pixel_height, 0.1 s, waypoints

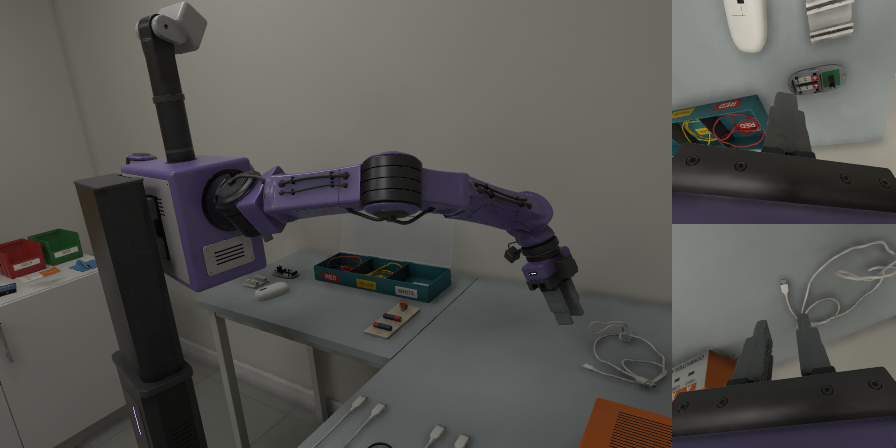R 401 456 818, 30 93 -22, 80 -13 58, 28. L -269 410 1429, 22 98 1, -40 8 91, 0. Base. Camera 573, -3 26 96, 99 12 0

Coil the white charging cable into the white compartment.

R572319105500500500497 L267236163 B500500500
